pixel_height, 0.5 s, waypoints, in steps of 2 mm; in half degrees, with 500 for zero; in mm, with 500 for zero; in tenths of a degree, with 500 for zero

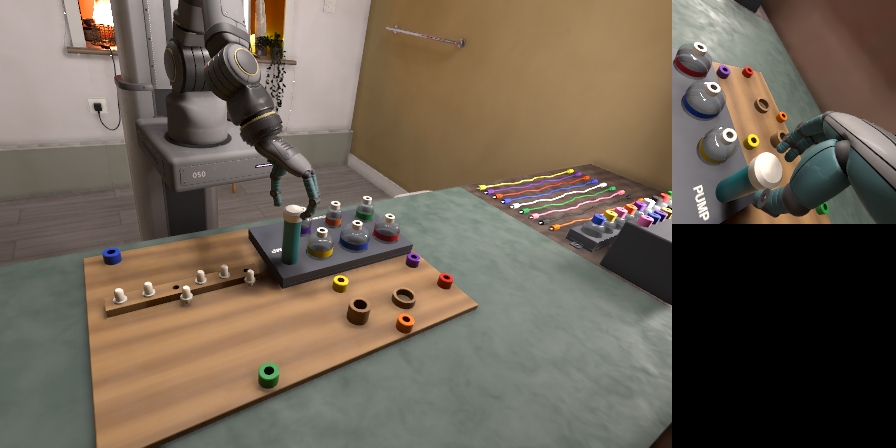R -32 295 538, 3 100 0, 89 -2 -46, 44, tips 13 11 104, 17 67 105, 3 67 105. Base. Camera 1177, 7 51 86, 99 -13 0

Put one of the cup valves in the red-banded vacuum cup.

R254239419500523503501t500500500i500500500m500501500 B500500500
